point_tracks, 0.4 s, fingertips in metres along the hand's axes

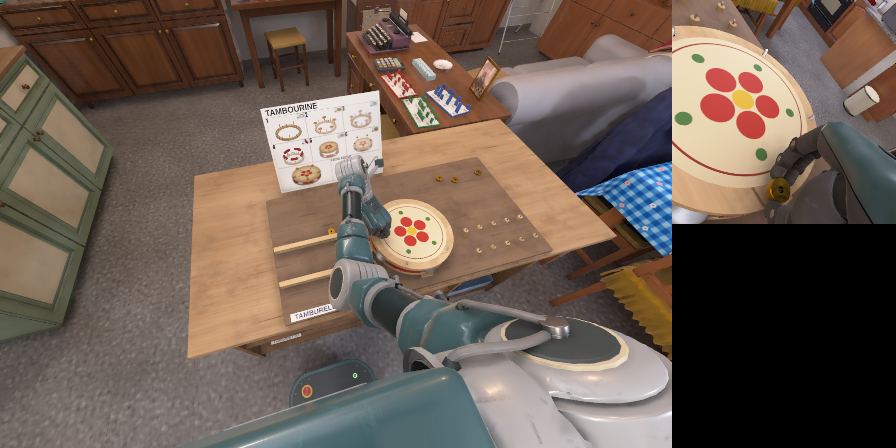R 126 16 800, 0 54 84, 71 59 -38, 20, tips 15 29 124, 24 63 125, 7 65 125, -10 43 56, -22 42 51. Base. Camera 763, 0 -54 -84
0: (380.2, 205.6, 0.699)
1: (369.7, 224.3, 0.808)
2: (379.4, 231.9, 0.793)
3 thumb: (0.015, 0.029, 0.124)
4 index: (0.024, 0.063, 0.125)
5 middle: (0.007, 0.065, 0.125)
6 ring: (-0.010, 0.043, 0.056)
7 little: (-0.022, 0.042, 0.051)
base: (0.000, 0.000, 0.000)

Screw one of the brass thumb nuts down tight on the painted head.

0: (380.0, 205.9, 0.698)
1: (366.9, 226.1, 0.804)
2: (381.9, 230.3, 0.795)
3 thumb: (0.015, 0.024, 0.124)
4 index: (0.024, 0.069, 0.125)
5 middle: (0.007, 0.069, 0.125)
6 ring: (-0.010, 0.044, 0.056)
7 little: (-0.021, 0.042, 0.051)
